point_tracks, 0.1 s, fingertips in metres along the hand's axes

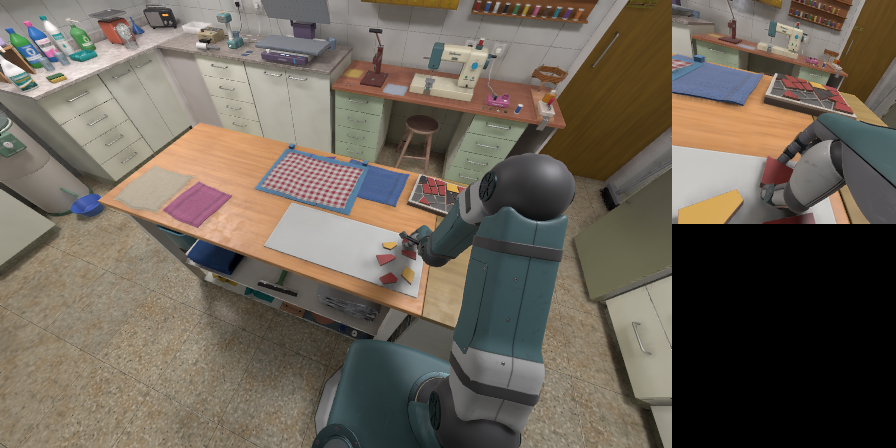R 271 60 891, -32 29 90, 66 -62 43, 18, tips 16 23 125, 15 69 126, 7 44 70. Base. Head 19 53. Camera 772, 0 -60 -80
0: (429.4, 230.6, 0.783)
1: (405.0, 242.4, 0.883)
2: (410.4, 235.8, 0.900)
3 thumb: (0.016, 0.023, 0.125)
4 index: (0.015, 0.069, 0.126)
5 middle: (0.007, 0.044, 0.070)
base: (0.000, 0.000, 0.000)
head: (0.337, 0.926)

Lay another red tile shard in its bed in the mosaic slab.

0: (426.3, 226.9, 0.785)
1: (406.0, 241.6, 0.885)
2: (408.5, 237.2, 0.896)
3 thumb: (0.016, 0.028, 0.124)
4 index: (0.016, 0.064, 0.125)
5 middle: (0.007, 0.044, 0.068)
